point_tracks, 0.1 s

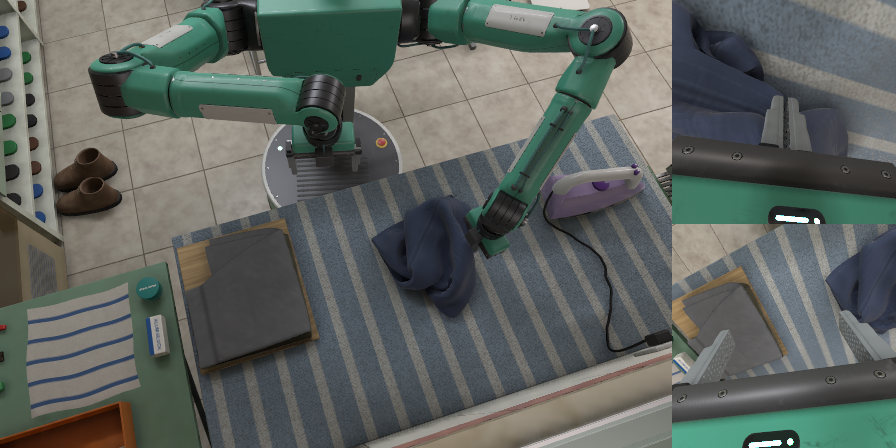R -23 -116 995, 1 38 93, 100 -6 2, 110. L 338 58 1227, -7 42 91, 41 84 -35, 3. Base. Camera 2037, -1 -38 -93
0: (321.9, 132.4, 0.884)
1: (291.2, 166.8, 0.994)
2: (356.0, 163.3, 0.996)
10: (489.0, 226.5, 1.119)
11: (474.2, 250.4, 1.223)
12: (469.5, 242.5, 1.231)
base: (0.000, 0.000, 0.000)

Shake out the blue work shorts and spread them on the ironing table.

0: (321.6, 132.2, 0.884)
1: (291.1, 166.7, 0.994)
2: (355.9, 163.2, 0.996)
10: (490.4, 219.5, 1.084)
11: (475.3, 244.5, 1.189)
12: (469.9, 236.5, 1.197)
